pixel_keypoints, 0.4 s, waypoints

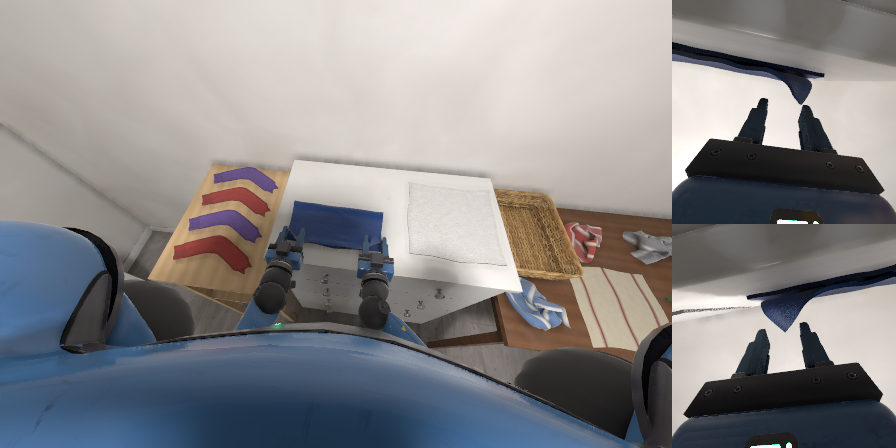R 119 54 683, 13 -69 72, -99 -12 7, 44. L -132 26 701, 12 -69 72, -99 -11 6, 44. Base. Head 9 59. Camera 1063, 0 -51 -86

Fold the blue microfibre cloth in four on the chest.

R539580400550534430528529431 L440561411442514438464518438 B500500500
